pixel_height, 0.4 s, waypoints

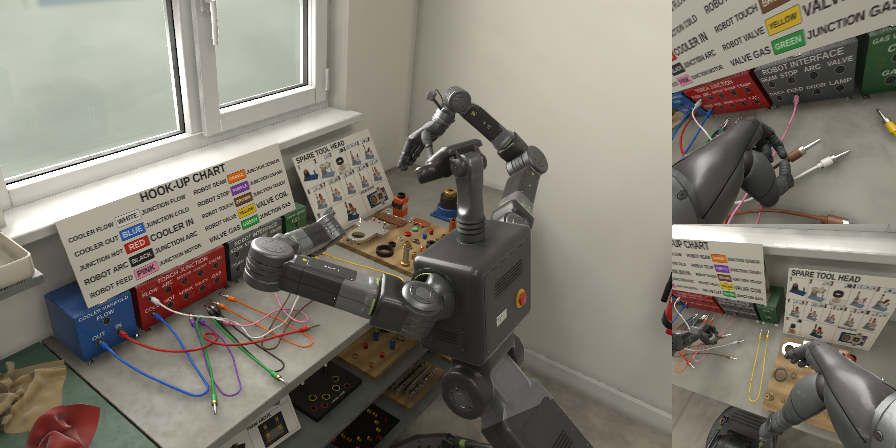R 253 643 1600, -15 79 -60, -70 34 62, 96, tips 15 -12 123, 21 106 124, 4 106 125, -13 107 122, -28 104 102. L -94 909 1394, 5 97 22, 98 -1 -19, 0, tips 17 -36 107, 19 -54 109, 6 -44 65, -10 -42 59, -22 -41 53. Base. Camera 974, 1 47 88, 100 -2 0

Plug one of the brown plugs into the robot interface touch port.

R415163331500500500500t500500500 L282270070500448501500t503476484i505521482m500500499r500500499l500499499 B500500500
